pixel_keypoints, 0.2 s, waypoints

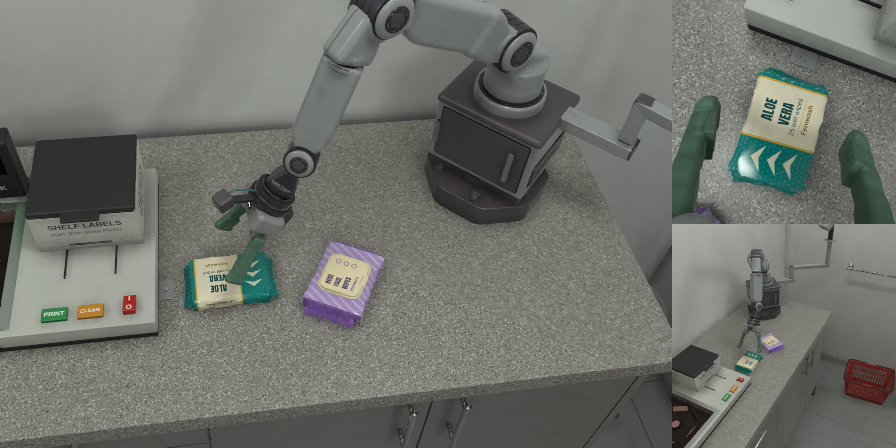R -170 42 1176, -56 64 53, -24 -73 64, 100. Camera 1953, 5 -64 -77

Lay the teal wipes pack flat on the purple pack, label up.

R432485515392592515386506512
